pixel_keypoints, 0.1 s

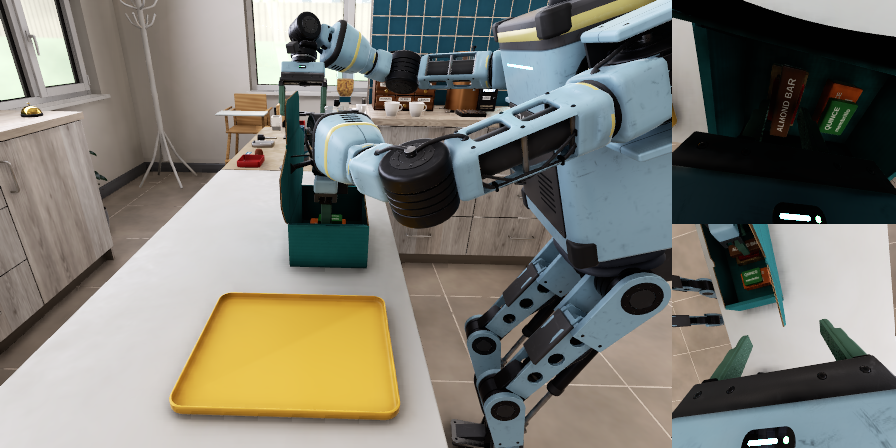R -89 -298 1013, -3 100 7, -100 -3 2, 95. L -21 0 862, -2 90 43, 3 -43 90, 40. Base. Camera 430, 1 -91 -42

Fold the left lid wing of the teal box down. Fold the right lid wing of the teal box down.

R468271525480338511452337510 L493398475494471472490485481 B500500500
